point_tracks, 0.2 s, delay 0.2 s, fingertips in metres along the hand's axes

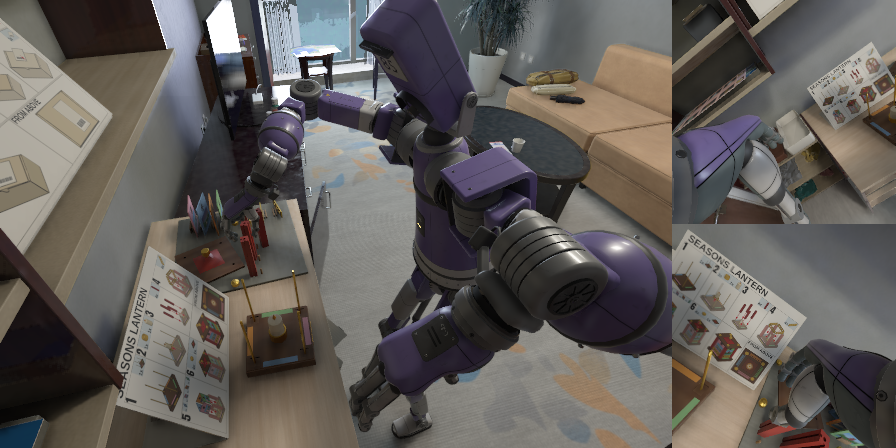R -256 28 1002, 5 77 64, -98 17 -14, 37, tips 15 21 125, 24 73 125, 6 73 125, -10 40 66. L 85 197 433, 4 77 63, 97 -17 15, 96, tips 15 12 123, 21 -106 124, 4 -106 125, -13 -107 122. Base. Camera 893, -4 -77 -63
0: (233.7, 198.0, 0.926)
1: (253.7, 231.3, 1.006)
2: (233.0, 234.8, 0.998)
3 thumb: (0.015, 0.021, 0.125)
4 index: (0.024, 0.073, 0.125)
5 middle: (0.006, 0.073, 0.125)
6 ring: (-0.010, 0.040, 0.066)
10: (415.4, 328.1, 0.358)
11: (449.7, 375.3, 0.442)
12: (358.9, 398.6, 0.425)
13 thumb: (0.015, 0.012, 0.123)
14 index: (0.021, -0.106, 0.124)
15 middle: (0.004, -0.106, 0.125)
16 ring: (-0.013, -0.107, 0.122)
base: (0.000, 0.000, 0.000)

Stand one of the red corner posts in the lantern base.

0: (230.4, 194.1, 1.000)
1: (249.1, 225.3, 1.081)
2: (229.5, 229.0, 1.071)
3 thumb: (0.015, 0.020, 0.124)
4 index: (0.024, 0.074, 0.126)
10: (415.5, 327.5, 0.357)
11: (449.8, 374.9, 0.442)
12: (359.0, 398.2, 0.424)
